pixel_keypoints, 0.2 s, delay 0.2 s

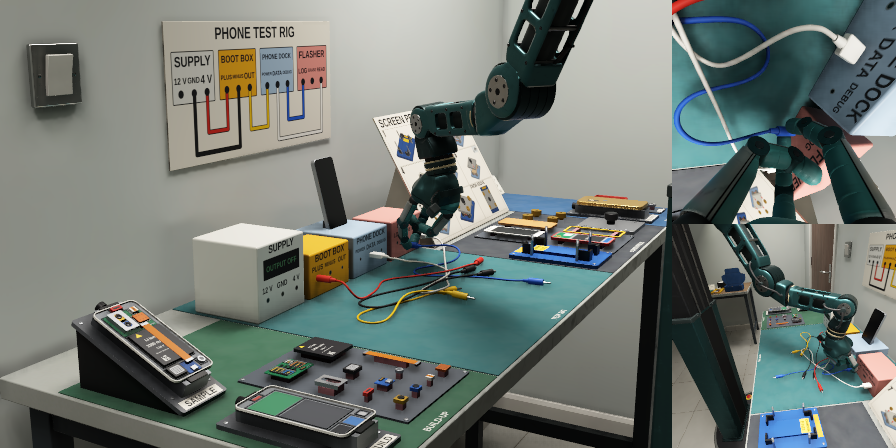R 152 36 1738, -33 82 46, -71 -54 45, 20, tips 0 29 106, 10 6 153, -12 7 155. Base. Camera 454, -1 -98 -22

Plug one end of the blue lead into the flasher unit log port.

R596448503577530504568520501t500500500i486492492m516491491 B500500500
